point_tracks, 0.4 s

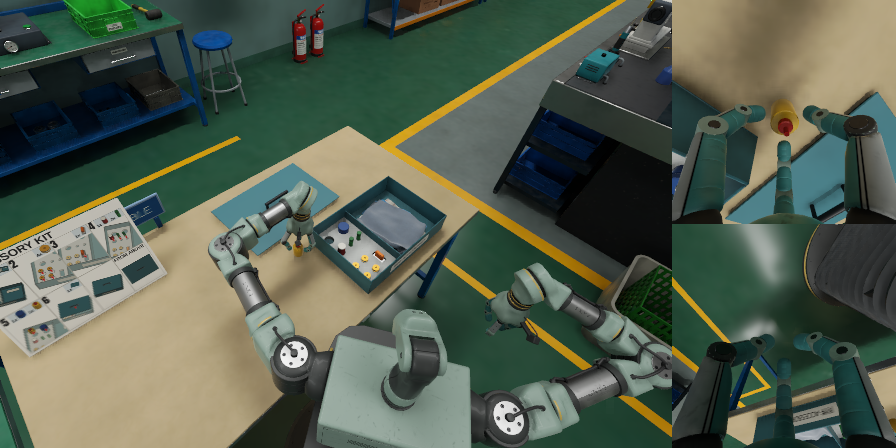R 451 288 982, -5 64 77, -97 -22 11, 27, tips 0 -21 146, 19 11 147, -19 11 147. L -135 73 1239, -14 67 73, -87 27 -42, 50, tips 0 33 146, 28 -16 147, -29 -16 146. Base. Camera 1062, 5 -64 -77
0: (511.9, 304.9, 0.890)
1: (501.5, 326.0, 0.979)
2: (484.8, 321.9, 0.985)
3: (0.000, -0.021, 0.146)
4: (0.019, 0.011, 0.147)
5: (-0.019, 0.011, 0.147)
10: (299.6, 220.7, 1.152)
11: (288.5, 246.3, 1.224)
12: (306.1, 240.5, 1.253)
13: (0.000, 0.033, 0.146)
14: (0.028, -0.016, 0.147)
15: (-0.029, -0.016, 0.146)
base: (0.000, 0.000, 0.000)

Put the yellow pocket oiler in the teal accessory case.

0: (512.0, 304.9, 0.889)
1: (501.5, 326.1, 0.979)
2: (484.8, 321.9, 0.984)
3: (0.000, -0.021, 0.147)
10: (299.2, 223.5, 1.161)
11: (288.2, 248.7, 1.233)
12: (305.8, 242.9, 1.263)
15: (-0.029, -0.017, 0.147)
